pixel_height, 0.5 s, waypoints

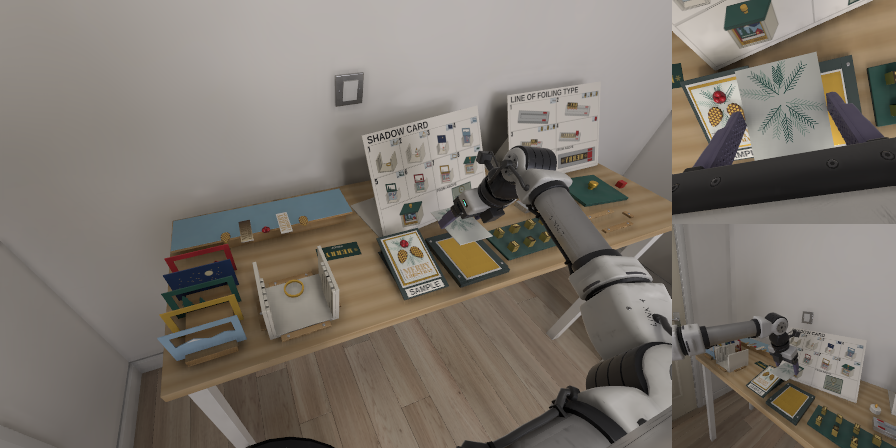R 301 485 551, -15 90 40, 94 1 33, 89. Camera 627, 0 67 74, 100 0 0

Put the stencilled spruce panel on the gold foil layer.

R469241059501502499494
